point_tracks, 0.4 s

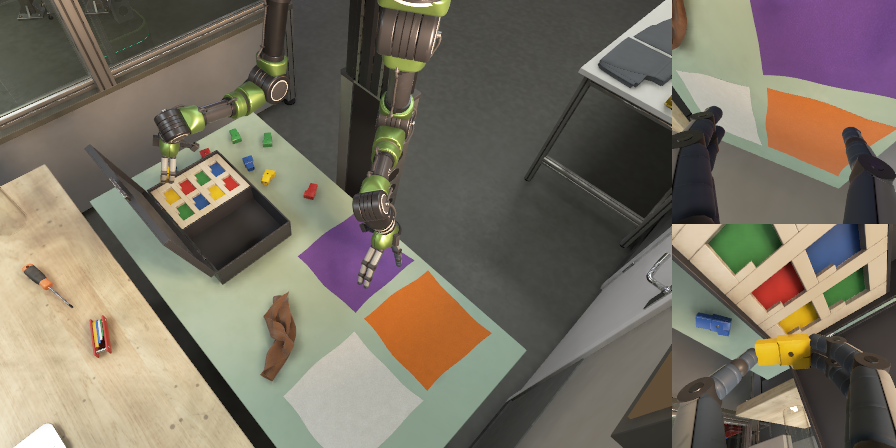R -532 -163 1399, -31 69 65, 25 72 -64, 52, tips 0 -35 145, 12 34 146, -12 34 146. L 129 133 1243, -4 88 47, 72 -30 62, 126, tips 0 75 145, 12 -74 147, -12 -74 147. Base. Camera 2084, 3 -55 -83
0: (168.6, 140.2, 1.321)
1: (166.0, 163.8, 1.422)
2: (166.2, 178.7, 1.376)
3: (0.000, -0.035, 0.145)
4: (0.012, 0.034, 0.146)
5: (-0.012, 0.034, 0.146)
10: (385.0, 233.0, 1.187)
11: (397.7, 261.3, 1.288)
12: (363.2, 280.3, 1.197)
13: (0.000, 0.075, 0.145)
14: (0.012, -0.074, 0.147)
15: (-0.012, -0.074, 0.147)
base: (0.000, 0.000, 0.000)

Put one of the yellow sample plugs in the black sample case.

0: (158.7, 147.1, 1.297)
1: (163.1, 169.4, 1.405)
2: (168.7, 181.7, 1.377)
3: (0.000, -0.024, 0.143)
4: (0.012, 0.026, 0.145)
5: (-0.012, 0.025, 0.145)
